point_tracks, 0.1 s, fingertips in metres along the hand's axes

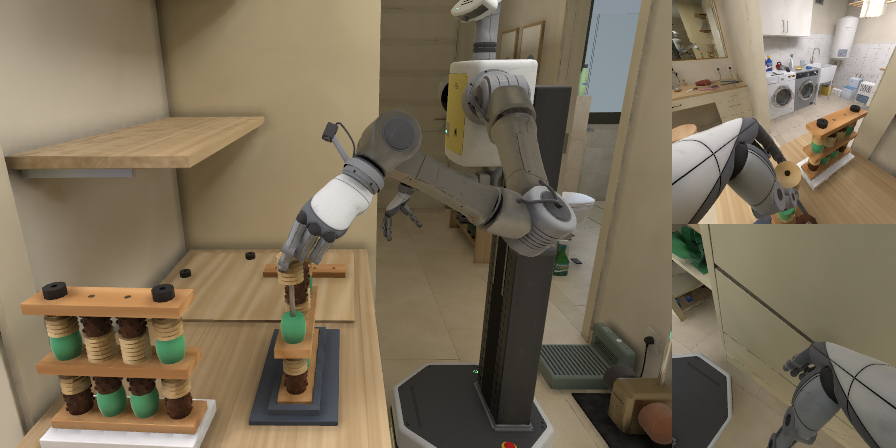R 255 27 1696, 39 88 29, -92 37 12, 104, tips 9 -10 133, 25 112 135, 7 113 135, -11 113 131. L -67 50 679, -50 74 45, 32 -33 89, 19, tips 14 -26 134, 16 -74 135, 7 -48 68, -11 -47 60. Base. Camera 1400, -1 -95 -31
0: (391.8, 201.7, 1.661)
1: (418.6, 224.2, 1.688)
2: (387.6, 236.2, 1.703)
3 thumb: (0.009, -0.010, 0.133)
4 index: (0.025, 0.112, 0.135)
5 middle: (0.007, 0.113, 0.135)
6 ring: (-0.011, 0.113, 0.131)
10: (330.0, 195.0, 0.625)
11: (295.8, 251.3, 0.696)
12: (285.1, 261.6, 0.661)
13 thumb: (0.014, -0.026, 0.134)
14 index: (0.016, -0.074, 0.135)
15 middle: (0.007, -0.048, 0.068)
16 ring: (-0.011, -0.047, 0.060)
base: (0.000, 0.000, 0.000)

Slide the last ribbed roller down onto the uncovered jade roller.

0: (391.9, 201.7, 1.661)
1: (418.7, 224.2, 1.688)
2: (387.7, 236.2, 1.703)
10: (329.9, 197.6, 0.625)
11: (293.7, 255.5, 0.690)
12: (287.1, 262.0, 0.668)
13 thumb: (0.012, -0.052, 0.126)
14 index: (0.020, -0.049, 0.127)
